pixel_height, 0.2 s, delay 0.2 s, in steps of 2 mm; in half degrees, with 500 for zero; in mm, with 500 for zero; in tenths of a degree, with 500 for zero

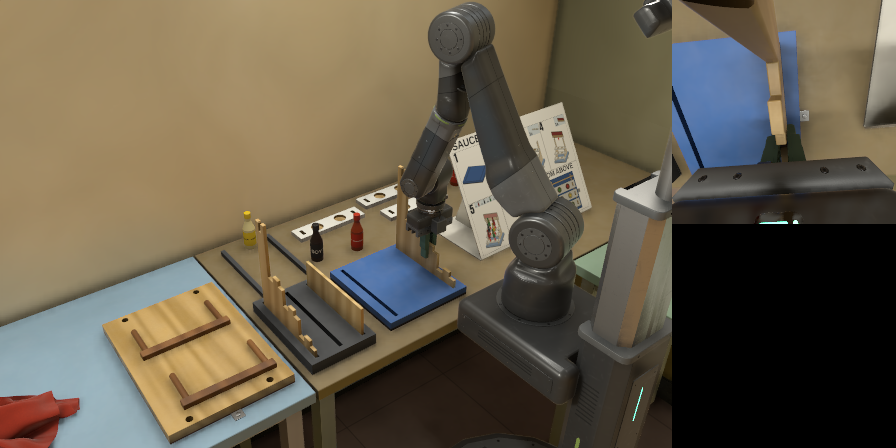R 203 949 1393, -1 100 0, 83 1 56, 8. Base. Camera 1844, -1 53 85, 100 3 0

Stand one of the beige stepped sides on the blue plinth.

R427251447499500499519 B500500500
